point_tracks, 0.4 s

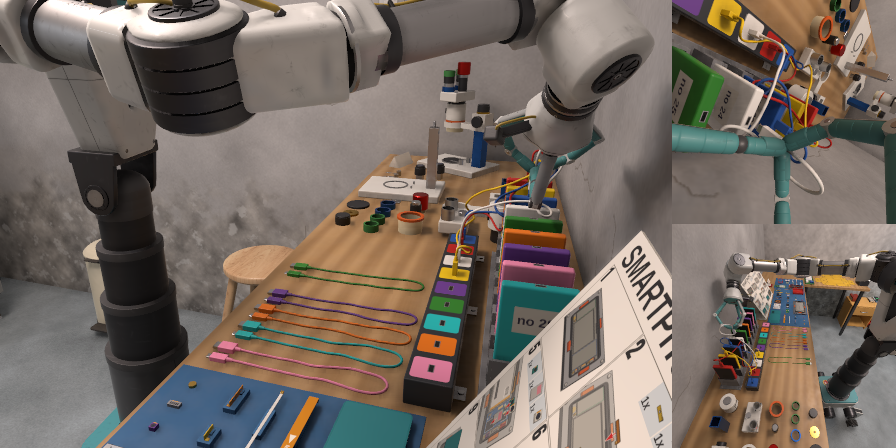R 290 -69 746, 15 34 93, 27 -92 29, 0, tips 0 -4 164, 6 2 168, -8 2 167. Base. Camera 409, -1 -93 -36
0: (550.0, 136.1, 0.635)
1: (529.3, 182.6, 0.743)
2: (531.4, 170.6, 0.749)
3: (0.000, -0.004, 0.164)
4: (0.006, 0.002, 0.168)
5: (-0.008, 0.002, 0.167)
base: (0.000, 0.000, 0.000)

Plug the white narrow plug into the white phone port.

0: (550.0, 140.3, 0.636)
1: (529.9, 186.1, 0.744)
2: (532.0, 174.1, 0.750)
3: (0.000, 0.001, 0.161)
4: (-0.007, -0.004, 0.160)
5: (0.004, -0.002, 0.160)
